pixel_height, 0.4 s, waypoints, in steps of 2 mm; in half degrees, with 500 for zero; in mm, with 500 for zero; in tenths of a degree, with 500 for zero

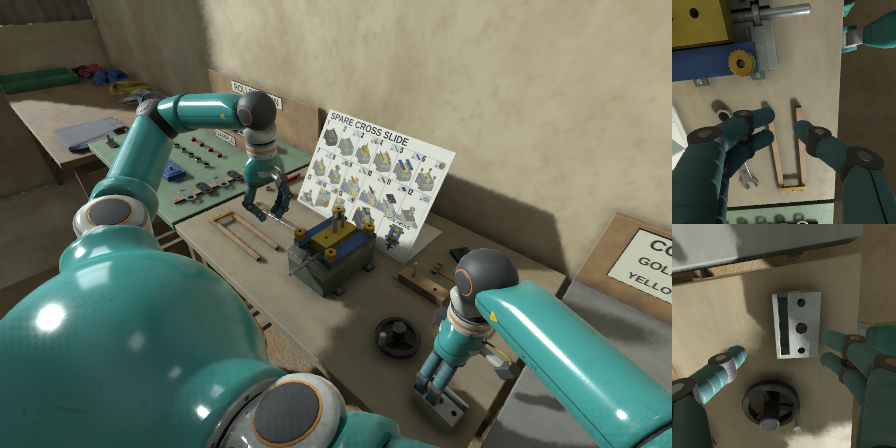R 193 541 297, 0 100 0, -76 0 -65, 70, tips 0 -45 145, 12 43 147, -12 43 147. L -145 455 635, 0 100 0, -80 0 -60, 18, tips 0 18 145, 12 -17 147, -12 -17 147. Base. Camera 1453, 1 61 79, 100 -2 0

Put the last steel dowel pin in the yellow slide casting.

R445374456500500500501t500500500i500500500m500500500 L269211499501500500501t500501500i500500500m500500500 B484486500
